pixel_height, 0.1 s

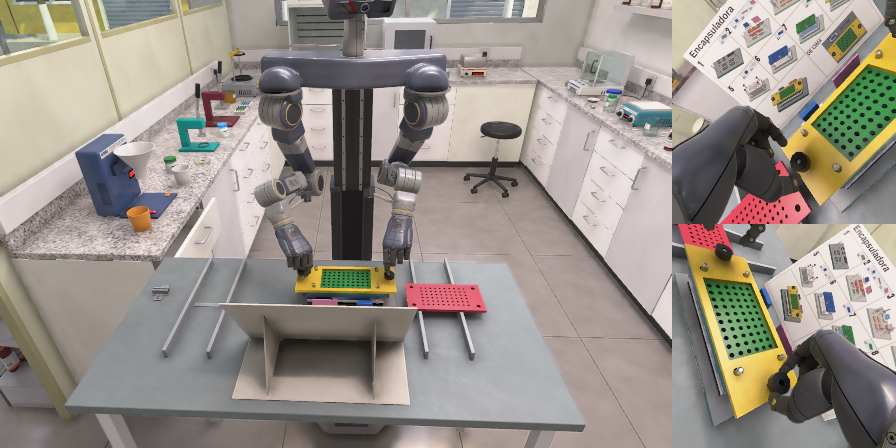R -109 736 950, 0 100 0, 62 0 -78, 14, tips 15 26 124, 15 65 125, 7 45 63, -10 43 56, -22 42 51. L 141 712 940, 0 100 0, 30 1 95, 24, tips 15 -20 124, 16 -74 125, 6 -44 75, -10 -40 66, -21 -39 59. Base. Camera 854, -1 52 85, 100 2 0

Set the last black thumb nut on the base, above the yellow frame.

R302270113500500500486t501511497i502490497m500500500r500500500l500500500 L389263142500500500501t500500500m499500500r500500500l500500500 B500500500
